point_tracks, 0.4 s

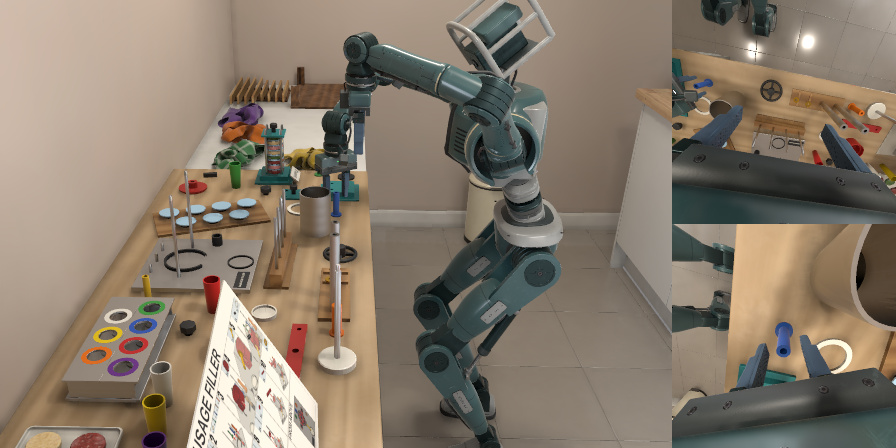R 0 -86 1928, 0 90 44, -89 20 -41, 44. L 53 -192 1556, -1 90 43, -6 43 -90, 110. Base. Camera 826, 1 -90 -43
0: (334.9, 152.8, 1.876)
1: (345.0, 190.7, 1.941)
2: (324.9, 194.9, 1.915)
10: (359.4, 87.4, 1.504)
11: (357.4, 148.7, 1.497)
12: (359.0, 130.3, 1.614)
base: (0.000, 0.000, 0.000)

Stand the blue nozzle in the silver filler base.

0: (334.9, 158.6, 1.883)
1: (344.9, 196.2, 1.949)
2: (324.9, 200.4, 1.922)
10: (359.4, 87.4, 1.504)
11: (357.5, 148.7, 1.497)
12: (359.0, 130.3, 1.614)
